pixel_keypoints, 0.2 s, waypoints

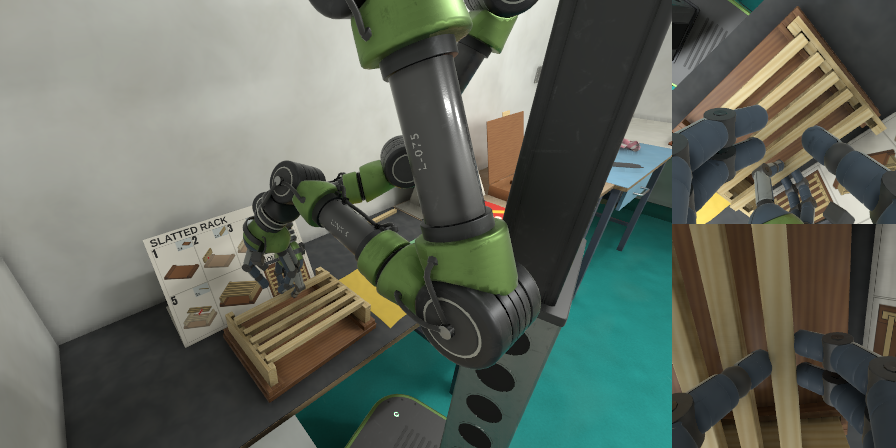R -121 178 926, -1 86 50, -64 -39 66, 11, tips 0 -15 145, 12 13 146, -12 13 146. L -130 122 712, 3 86 50, -99 -4 13, 22, tips 0 20 145, 12 -19 146, -12 -19 146. Base. Camera 734, -2 -86 -51

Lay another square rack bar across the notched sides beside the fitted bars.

R455544504458601508454595500t500511495i500491496m500491496 L430513500430585499446587500t500500500i500501500m500501500 B500500500
